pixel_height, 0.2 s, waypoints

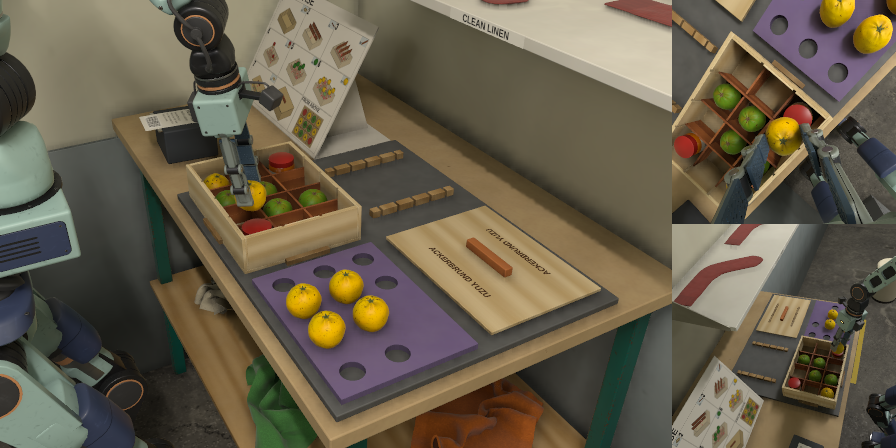R -142 557 996, 14 98 15, -11 17 -98, 46. Base. Camera 700, 0 54 84, 100 0 0

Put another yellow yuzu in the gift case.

R240180128490494507497 B500500500
